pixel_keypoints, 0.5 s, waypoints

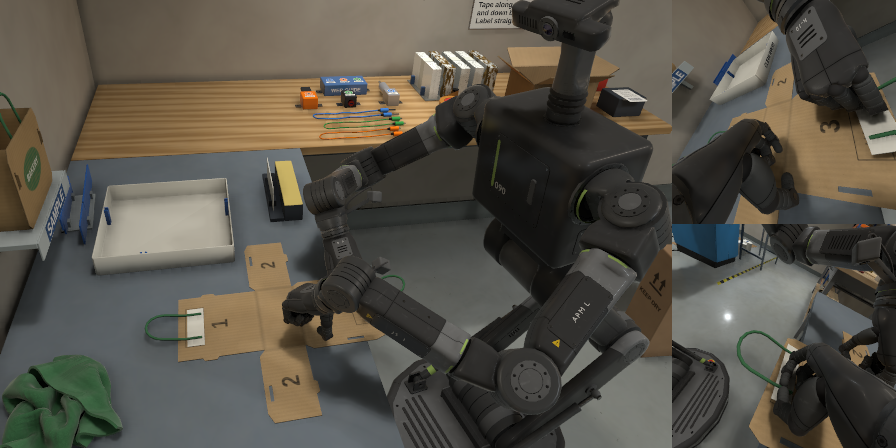R 51 146 1158, 19 77 61, 23 57 -79, 0, tips 18 37 106, 21 52 107, 7 45 63, -10 43 56, -22 42 51. L -47 204 1054, -5 82 58, 68 45 -58, 18, tips 16 -23 106, 17 -70 107, 6 -44 75, -10 -40 66, -22 -39 60. Base. Camera 799, 5 -81 -58

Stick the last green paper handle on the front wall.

R520537495518594497520604497t501506497i499495496m500500500r500500500l500500500 L475583499480662498466642501t500500500i500500500m499500500r500500500l500500500 B500500500
